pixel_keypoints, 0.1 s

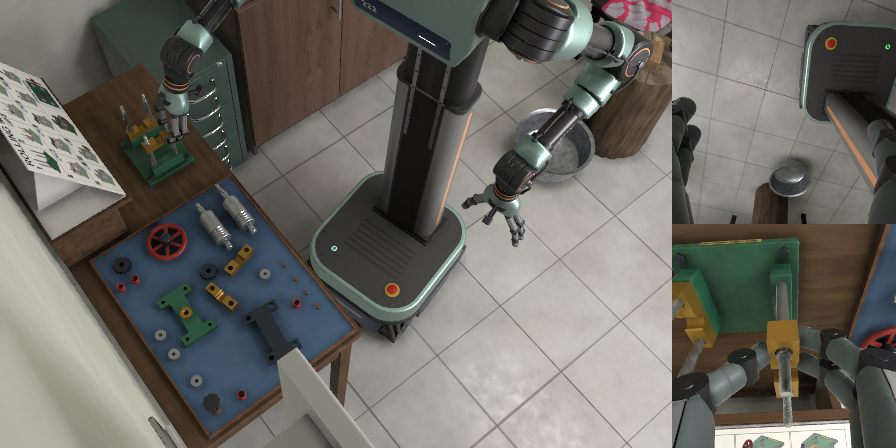R -411 -224 1801, -29 63 72, 62 70 -36, 15, tips 0 -16 144, 12 15 145, -12 16 146. L 378 -6 1783, -2 46 89, -79 -55 27, 126, tips 0 75 145, 12 -74 147, -12 -74 147. Base. Camera 2446, 2 -46 -89

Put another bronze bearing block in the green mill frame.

R341320517332369515337378518t500522489i500485494m500480491 L665459500629470500679520500 B500500500
